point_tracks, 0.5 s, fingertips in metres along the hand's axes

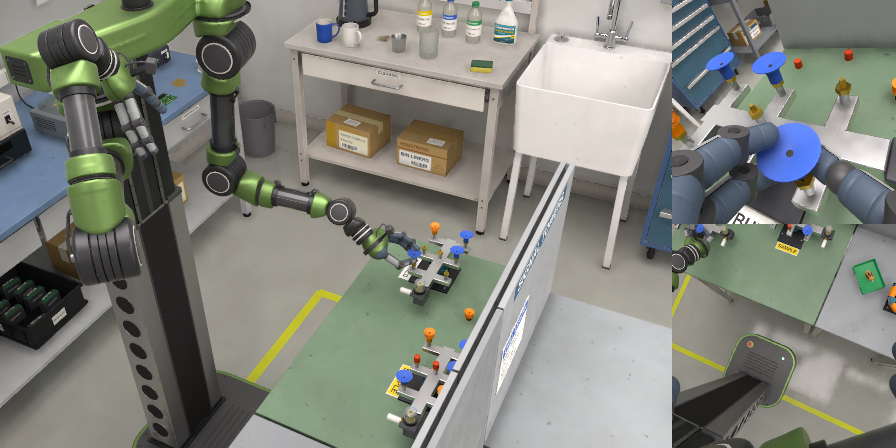R -347 -184 1384, 42 69 59, 1 64 -77, 126, tips 0 -75 146, 12 74 147, -12 74 147. L 214 82 2037, 90 25 36, -4 86 -51, 11, tips 0 20 145, 12 -12 148, -12 -5 147. Base. Camera 2285, -3 -80 -61
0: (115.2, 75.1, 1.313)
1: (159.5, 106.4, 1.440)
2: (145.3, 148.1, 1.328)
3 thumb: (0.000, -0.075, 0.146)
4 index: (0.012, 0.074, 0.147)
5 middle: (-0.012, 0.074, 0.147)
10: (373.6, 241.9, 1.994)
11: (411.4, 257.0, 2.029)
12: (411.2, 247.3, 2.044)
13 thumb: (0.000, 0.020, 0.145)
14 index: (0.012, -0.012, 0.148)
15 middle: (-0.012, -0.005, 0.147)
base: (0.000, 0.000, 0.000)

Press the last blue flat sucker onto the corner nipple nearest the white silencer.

0: (115.0, 75.1, 1.314)
1: (159.3, 106.3, 1.440)
2: (145.2, 148.1, 1.328)
10: (373.4, 247.3, 2.004)
11: (411.1, 260.5, 2.042)
12: (411.0, 254.2, 2.053)
13 thumb: (0.000, 0.010, 0.142)
14 index: (0.012, -0.002, 0.144)
15 middle: (-0.012, 0.002, 0.144)
